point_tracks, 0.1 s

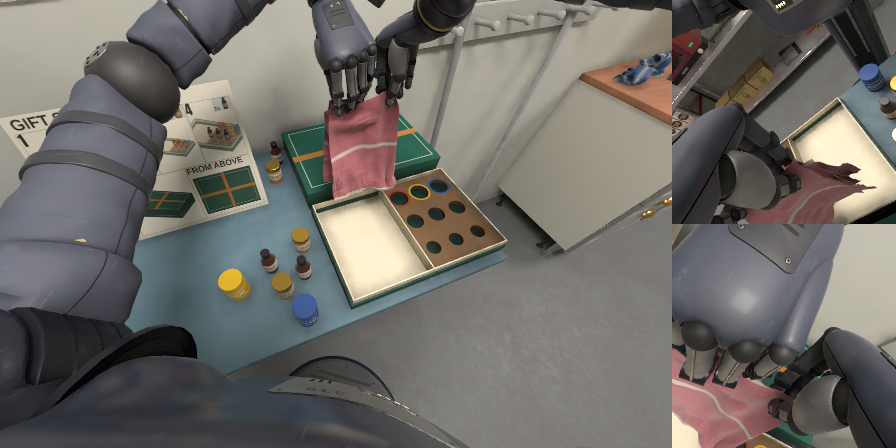R 91 -230 446, 0 58 82, -36 -76 54, 0, tips 14 37 125, 21 51 126, 4 52 126, -12 47 121, -28 49 109. L 7 -204 425, 10 54 83, -36 -76 54, 0, tips 15 -37 125, 21 -52 126, 3 -50 127, -12 -47 122, -27 -49 110. Base. Head 14 55. Camera 550, 0 -58 -82
0: (400.0, 9.4, 0.347)
1: (388.2, 97.6, 0.440)
2: (383.0, 92.1, 0.451)
3: (0.014, 0.037, 0.125)
4: (0.021, 0.051, 0.126)
5: (0.004, 0.052, 0.126)
6: (-0.012, 0.047, 0.121)
7: (-0.028, 0.049, 0.109)
10: (331.4, 18.0, 0.325)
11: (336.9, 101.3, 0.431)
12: (341.2, 107.2, 0.420)
13: (0.015, -0.037, 0.125)
14: (0.021, -0.052, 0.126)
15: (0.003, -0.050, 0.127)
16: (-0.012, -0.047, 0.122)
17: (-0.027, -0.049, 0.110)
base: (0.000, 0.000, 0.000)
head: (0.246, 0.960)

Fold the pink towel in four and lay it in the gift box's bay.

0: (400.1, 10.2, 0.351)
1: (388.4, 97.6, 0.444)
2: (383.2, 92.2, 0.454)
3: (0.017, 0.057, 0.117)
4: (0.020, 0.042, 0.122)
5: (0.005, 0.047, 0.123)
7: (-0.027, 0.049, 0.109)
10: (331.9, 18.6, 0.329)
11: (337.2, 101.2, 0.434)
12: (341.5, 107.0, 0.423)
13: (0.017, -0.057, 0.117)
14: (0.020, -0.041, 0.122)
15: (0.005, -0.041, 0.123)
16: (-0.012, -0.048, 0.122)
